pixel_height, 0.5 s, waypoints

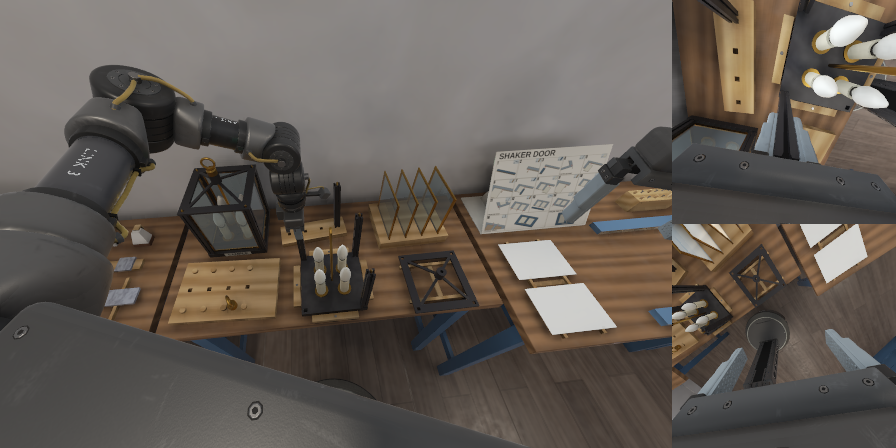R 392 267 215, 0 100 0, 97 0 -25, 110. L -109 592 433, 0 100 0, 10 0 -99, 20. Base. Head 14 52. Camera 773, 0 79 62, 100 0 0

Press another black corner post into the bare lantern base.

R621219506 L298232174500500500490 B500500500
